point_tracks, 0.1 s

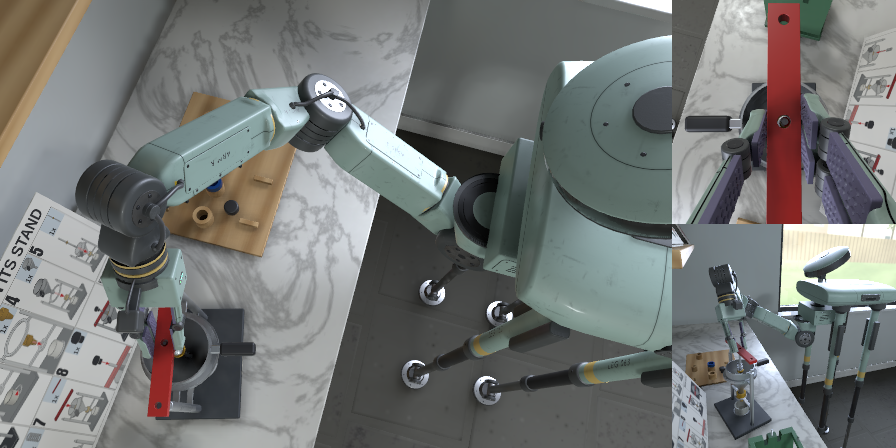R -236 155 731, -4 74 67, -100 -1 -5, 25. Base. Camera 1045, 5 -34 -94
0: (145.1, 277.0, 0.651)
1: (179.3, 336.1, 0.732)
2: (145.8, 336.1, 0.730)
base: (0.000, 0.000, 0.000)

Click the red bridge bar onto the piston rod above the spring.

0: (147.7, 278.7, 0.661)
1: (176.9, 336.8, 0.742)
2: (152.2, 336.8, 0.740)
